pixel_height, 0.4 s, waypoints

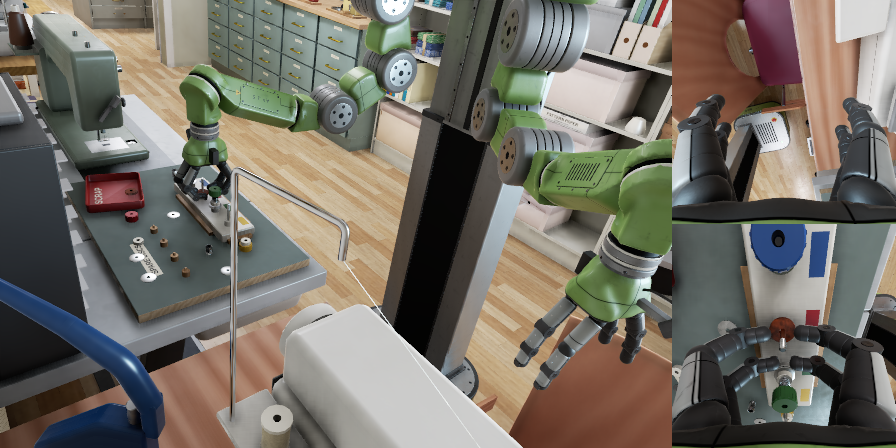R -234 572 1004, 0 100 1, 80 0 60, 22, tips 18 -20 130, 18 18 131, -18 13 128, -18 -13 128. L 366 443 458, 0 100 0, -93 0 -38, 126, tips 18 74 147, 18 -74 147, -18 -74 147, -18 74 147. Base. Camera 625, 6 52 85, 99 -12 0

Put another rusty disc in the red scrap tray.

R205187075500500500485t500509496i500487495m500493497r500507497 L576356181 B500500500
